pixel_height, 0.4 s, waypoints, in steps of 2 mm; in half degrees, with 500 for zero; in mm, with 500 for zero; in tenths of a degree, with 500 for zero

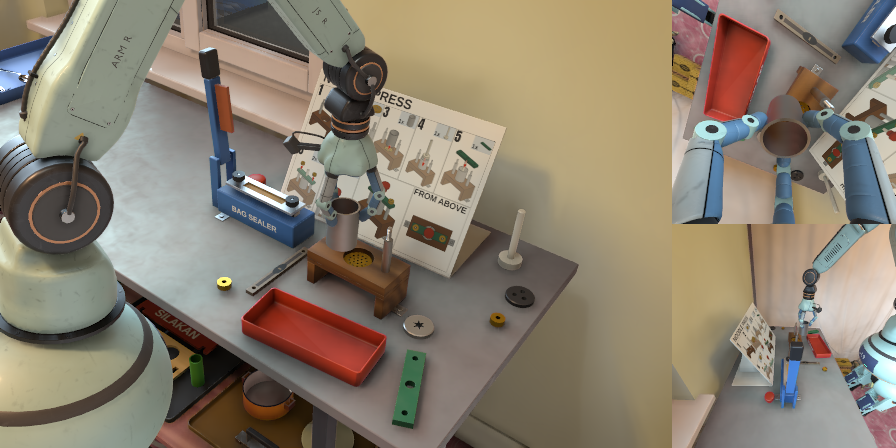R 42 653 961, -2 100 0, 59 1 81, 47, tips 0 -30 146, 28 16 146, -28 16 147. Base. Camera 1586, 3 58 82, 100 -5 0

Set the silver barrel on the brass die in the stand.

R361212457500502499485t500520492i472484485m529485485
